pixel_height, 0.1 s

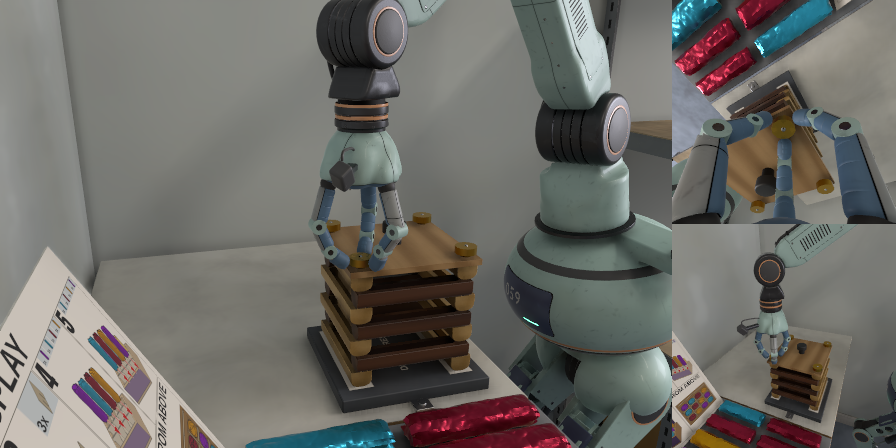R 28 249 655, 0 100 -1, -71 1 70, 32, tips 0 -24 146, 21 8 145, -21 13 147. Base. Camera 444, 0 31 95, 100 0 0

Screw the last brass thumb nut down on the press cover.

R359253195500500500506t500497500i502505501m498501500 B500500500
